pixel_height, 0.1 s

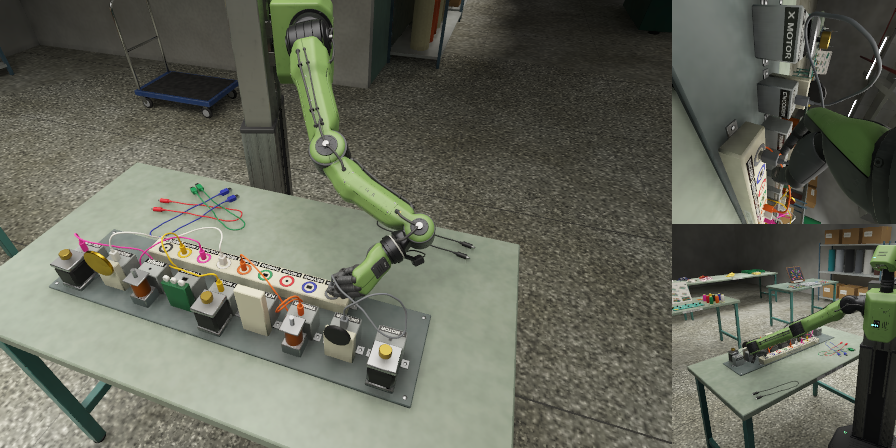R -10 713 613, -83 49 27, -29 3 -96, 11, tips 16 28 125, 15 66 126, 7 43 69, -10 41 63. Base. Camera 796, -1 66 75, 100 1 0

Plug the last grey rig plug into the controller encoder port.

R333281087500501500499t499500500i500499500m499501504r500500503 B500500500
